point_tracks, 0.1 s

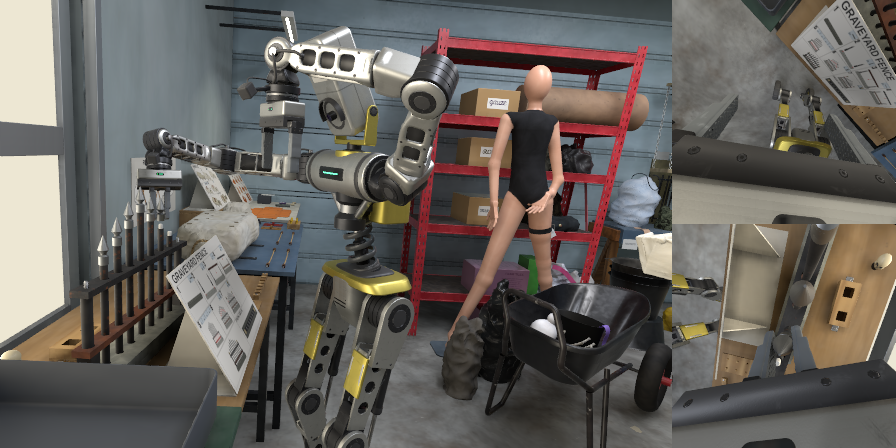R -472 -25 1128, 9 99 -13, -89 2 -46, 20. L -115 -120 849, -7 98 17, -55 -18 82, 110. Base. Camera 541, 7 -98 -17
0: (158.2, 170.6, 1.144)
1: (167.7, 213.7, 1.138)
2: (151.7, 213.9, 1.119)
10: (281.1, 102.5, 0.829)
11: (265.1, 161.6, 0.902)
12: (293.2, 165.9, 0.796)
base: (0.000, 0.000, 0.000)

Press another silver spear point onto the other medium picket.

0: (158.3, 170.4, 1.145)
1: (163.9, 213.6, 1.133)
2: (155.8, 213.7, 1.124)
10: (281.2, 102.5, 0.829)
11: (265.1, 161.6, 0.902)
12: (293.3, 165.9, 0.796)
